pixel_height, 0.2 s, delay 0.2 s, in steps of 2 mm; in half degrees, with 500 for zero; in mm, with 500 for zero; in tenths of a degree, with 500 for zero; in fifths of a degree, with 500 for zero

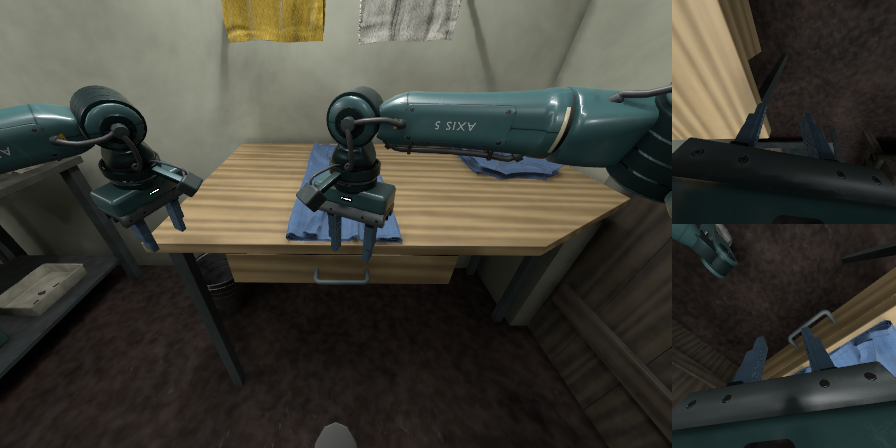R 26 278 327, 0 100 0, -88 0 48, 47. L -308 276 364, -14 98 16, -40 9 -91, 47. Base. Head 0 35. Camera 1138, 0 57 82, 100 0 0

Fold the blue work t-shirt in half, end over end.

R362237428500534500500 L206228428496488495500 B500500500
